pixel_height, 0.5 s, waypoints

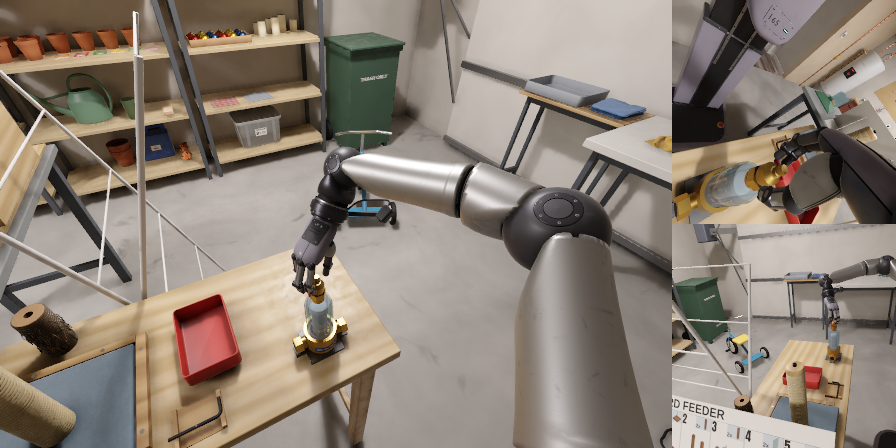R -33 435 349, 0 100 1, -58 0 -81, 34, tips 13 16 105, 20 62 105, 5 63 105, -8 34 55. Base. Camera 652, 0 66 75, 100 0 0

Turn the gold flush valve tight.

R317285200500383500501t500500500i500501500m500500500r500500500 B500500500
